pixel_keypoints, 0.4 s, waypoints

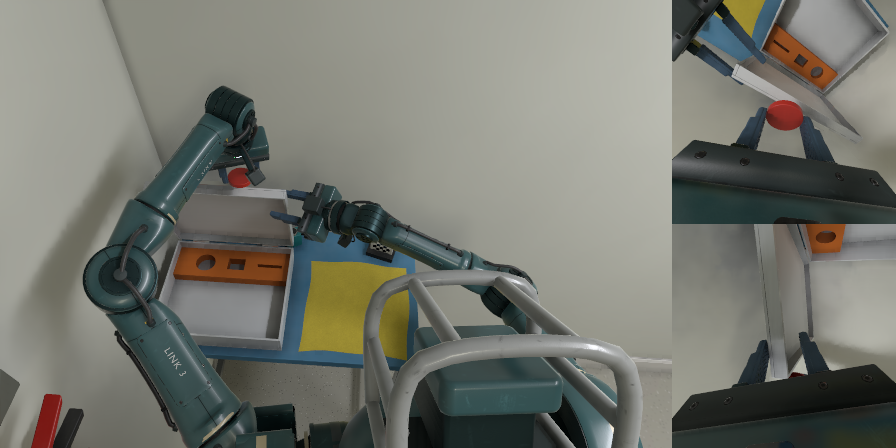R -117 -42 1012, -88 -20 43, -34 89 -29, 42. L -189 -99 930, -12 37 92, -96 21 -21, 48. Base. Camera 1034, 3 -63 -78

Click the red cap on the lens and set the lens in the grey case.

R491533478444499471439538487 L399375500389428501418420499 B500500500
